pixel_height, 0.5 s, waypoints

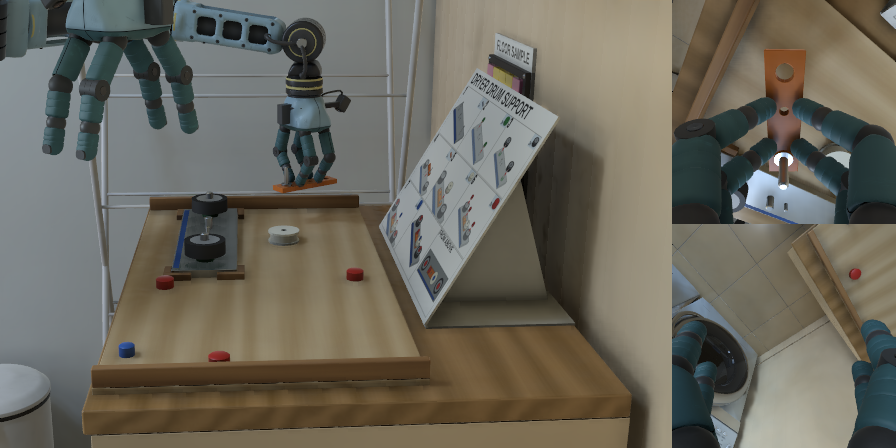R -181 168 840, 0 100 0, 50 0 87, 112, tips 19 -66 131, 19 66 131, -19 66 131, -19 -66 131. L -47 389 1565, 0 100 0, 62 0 -79, 11, tips 19 14 128, 19 -13 129, -19 -13 129, -19 13 129. Base. Camera 473, 0 29 96, 100 -1 0

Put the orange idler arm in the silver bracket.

R124127305500500500500i500500500m500500500 L252179099500420500489t500477487i500537473m500537473r500464474 B500500500
